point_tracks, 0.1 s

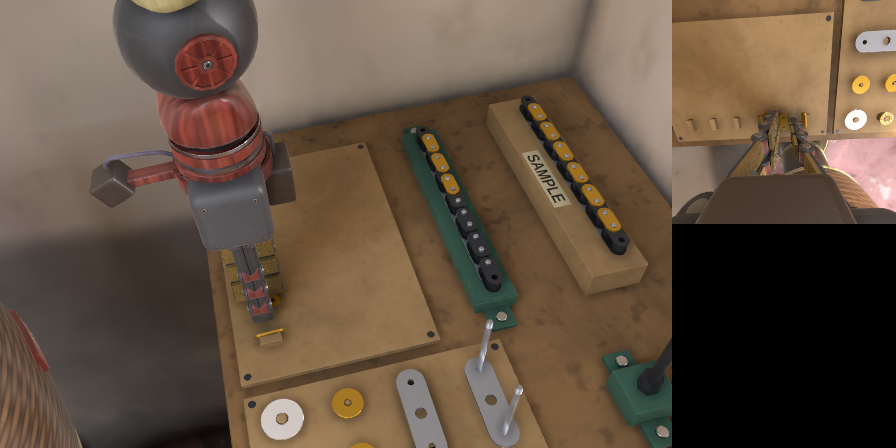R -71 63 594, 6 64 76, 21 74 -64, 16. Base. Camera 1281, -6 -64 -76
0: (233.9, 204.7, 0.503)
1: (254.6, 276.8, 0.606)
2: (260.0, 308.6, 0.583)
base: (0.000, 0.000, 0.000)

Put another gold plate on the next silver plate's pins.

0: (233.8, 204.6, 0.503)
1: (255.0, 279.7, 0.604)
2: (259.4, 305.3, 0.585)
